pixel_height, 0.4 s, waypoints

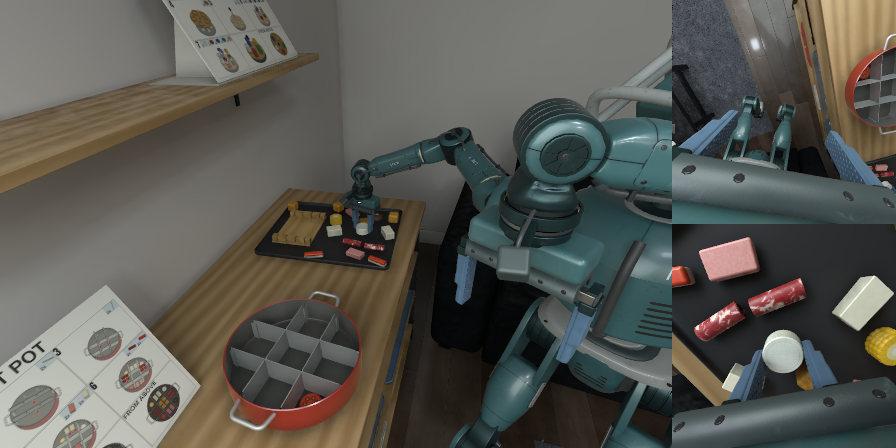R 55 679 1093, 0 100 0, -83 0 55, 45. L 181 323 306, 0 100 0, -65 0 76, 110. Base. Camera 725, -3 52 85, 100 6 0

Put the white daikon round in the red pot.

R357213115500492500498 L510317402
